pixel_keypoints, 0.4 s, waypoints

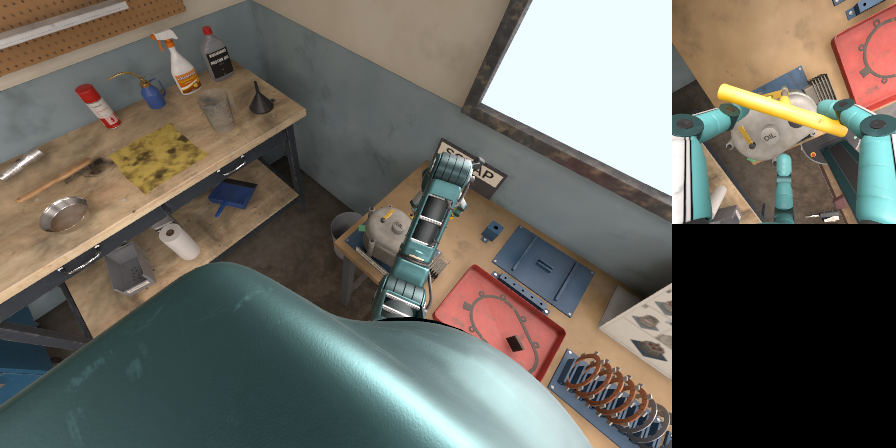R 274 -55 750, 20 45 87, -19 89 -42, 80, tips 0 -50 153, 41 24 152, -42 24 153. Base. Camera 889, 0 -52 -86

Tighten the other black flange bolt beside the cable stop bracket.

R611425460598439473608490466t500498500i500500500m499500500 B500500500
